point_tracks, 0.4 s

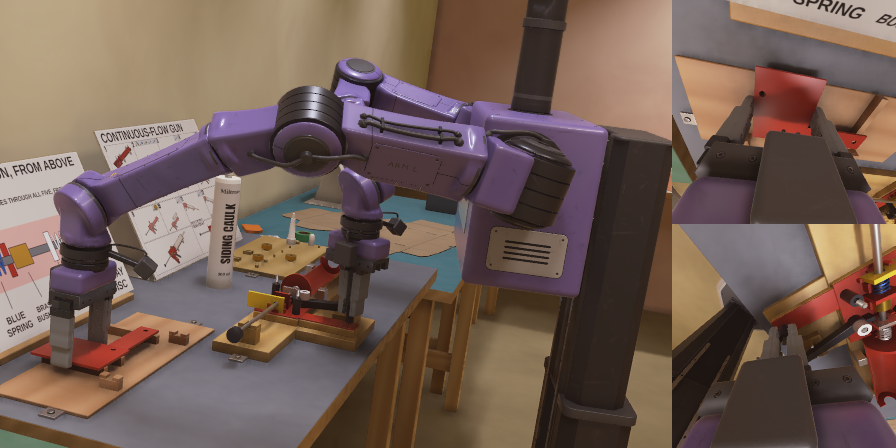R 25 137 1434, -11 97 21, -80 -22 56, 13. L -364 176 1222, -12 97 21, 28 -17 94, 81. Base. Camera 492, 12 -97 -21
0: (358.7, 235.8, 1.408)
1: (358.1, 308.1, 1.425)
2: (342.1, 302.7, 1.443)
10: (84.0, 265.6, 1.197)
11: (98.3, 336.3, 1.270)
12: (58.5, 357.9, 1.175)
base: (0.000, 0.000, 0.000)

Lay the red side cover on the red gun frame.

0: (358.5, 239.4, 1.410)
1: (357.0, 311.3, 1.427)
2: (342.7, 306.4, 1.444)
10: (84.2, 265.7, 1.198)
11: (97.7, 336.9, 1.268)
12: (59.7, 357.4, 1.177)
